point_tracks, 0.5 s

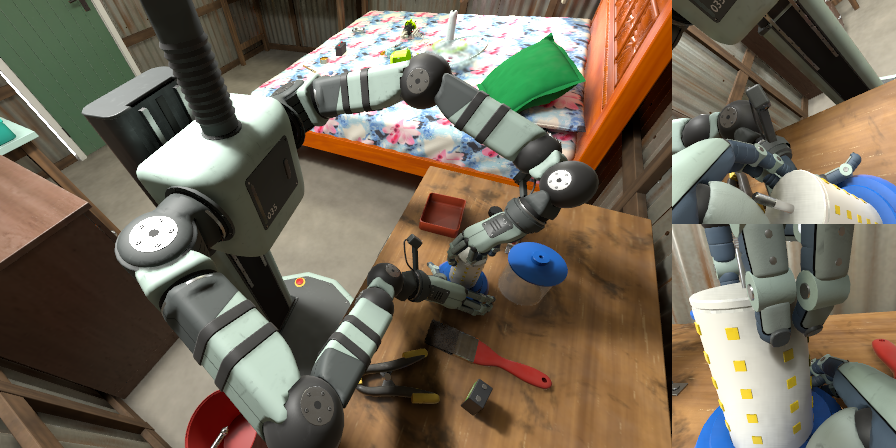R 277 126 666, 61 -11 78, 73 47 -51, 81, tips 12 -31 88, 18 110 90, 3 110 90, -10 111 88. L 269 62 590, 10 65 75, 99 -17 1, 66, tips 13 0 104, 20 -78 105, 6 -78 105, -8 -34 55. Base. Camera 1398, -10 -66 -75
0: (441.5, 295.7, 0.572)
1: (439.2, 267.3, 0.692)
2: (481.6, 292.8, 0.641)
3: (0.012, -0.031, 0.088)
4: (0.018, 0.110, 0.090)
5: (0.003, 0.110, 0.090)
6: (-0.010, 0.111, 0.088)
10: (488.9, 213.5, 0.499)
11: (492.8, 250.8, 0.590)
12: (450.2, 258.3, 0.589)
13: (0.013, 0.000, 0.104)
14: (0.020, -0.078, 0.105)
15: (0.006, -0.078, 0.105)
16: (-0.008, -0.034, 0.055)
base: (0.000, 0.000, 0.000)

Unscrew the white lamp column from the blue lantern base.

0: (441.5, 295.7, 0.572)
1: (439.3, 267.4, 0.692)
2: (481.7, 292.8, 0.641)
3: (0.013, -0.031, 0.088)
4: (0.018, 0.101, 0.097)
5: (0.003, 0.102, 0.098)
6: (-0.010, 0.102, 0.095)
10: (489.0, 213.2, 0.499)
11: (490.2, 251.0, 0.590)
12: (453.2, 257.6, 0.589)
13: (0.013, -0.006, 0.104)
14: (0.020, -0.072, 0.105)
15: (0.005, -0.074, 0.105)
